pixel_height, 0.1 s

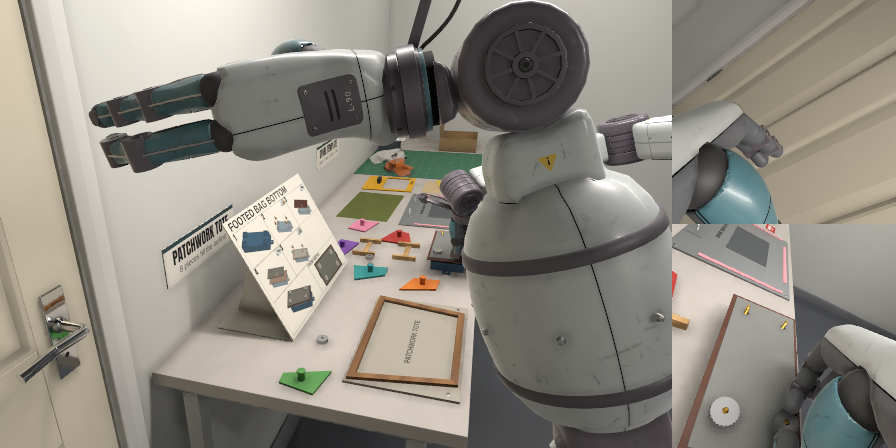R 347 587 1259, -2 100 0, 56 1 83, 8, tips 23 37 132, 27 75 135, 8 56 79. L -120 48 419, -73 9 68, 66 -19 73, 119, tips 21 14 152, 30 -130 154, 6 -130 154. Base. Camera 636, 0 36 93, 100 1 0

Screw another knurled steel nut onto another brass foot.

R459254048500554498492t503507498i500495498m500500500 L193097588500500500500t500500500i500500500m500500500 B500500500
